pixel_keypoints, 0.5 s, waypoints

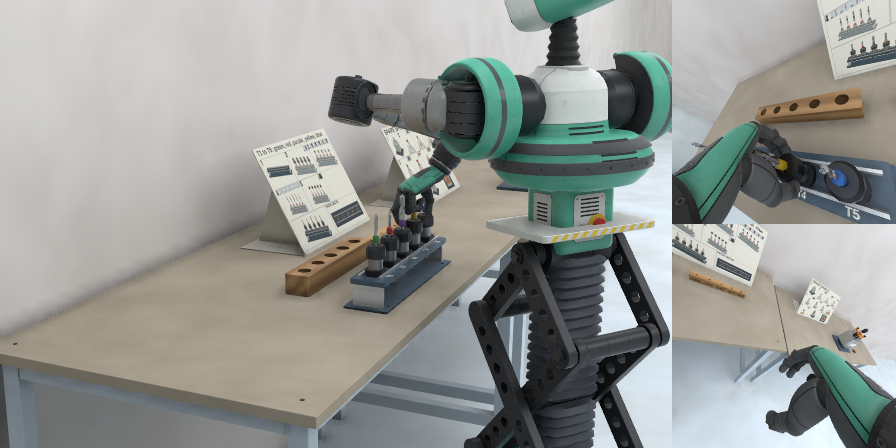R 668 -184 2443, 0 97 23, -54 -20 82, 58, tips 15 10 124, 24 83 125, 6 83 125, -10 40 66, -22 40 59. L 182 -6 2267, 0 97 24, 97 -5 22, 38, tips 15 -18 125, 24 -71 126, 6 -72 126, -10 -40 66, -22 -39 60. Base. Camera 1473, 0 -97 -24

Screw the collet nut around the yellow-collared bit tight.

R763320500773394499747388501t500500500i500500500m500500500r500500500l500500500 L577420501583497492569493508t502472493i499513496m500513495r500500495l501499497 B500500500
